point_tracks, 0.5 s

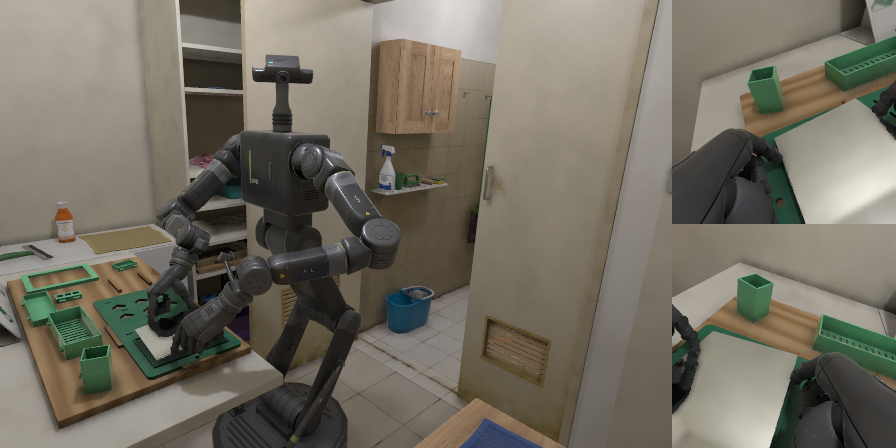R -415 243 1075, 23 97 -4, -76 15 -63, 64, tips 16 -8 122, 16 97 126, 6 43 75, -10 40 66, -21 39 59. L -318 276 967, -28 81 52, 75 -15 64, 64, tips 16 9 123, 15 -97 126, 6 -44 74, -10 -40 66, -22 -39 59. Base. Camera 1426, 3 -97 -26
0: (160.6, 272.9, 1.079)
1: (186.9, 314.5, 1.101)
2: (153.6, 324.3, 1.048)
3: (0.016, -0.008, 0.122)
4: (0.016, 0.097, 0.126)
5: (0.006, 0.043, 0.075)
6: (-0.010, 0.040, 0.066)
7: (-0.021, 0.039, 0.059)
10: (201.1, 307.2, 0.904)
11: (212.4, 338.3, 0.994)
12: (176.7, 350.8, 0.940)
13: (0.016, 0.009, 0.123)
14: (0.015, -0.097, 0.126)
15: (0.006, -0.044, 0.074)
16: (-0.010, -0.040, 0.066)
17: (-0.022, -0.039, 0.059)
base: (0.000, 0.000, 0.000)

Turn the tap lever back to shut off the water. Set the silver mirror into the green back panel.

0: (161.3, 272.9, 1.077)
1: (187.8, 314.5, 1.100)
2: (154.6, 324.5, 1.046)
3: (0.019, -0.009, 0.123)
4: (0.018, 0.096, 0.126)
6: (-0.010, 0.040, 0.067)
10: (200.5, 306.2, 0.907)
11: (211.6, 337.2, 0.997)
12: (176.3, 349.2, 0.944)
13: (0.019, 0.008, 0.123)
14: (0.018, -0.095, 0.127)
15: (0.007, -0.044, 0.074)
16: (-0.010, -0.040, 0.065)
17: (-0.021, -0.039, 0.059)
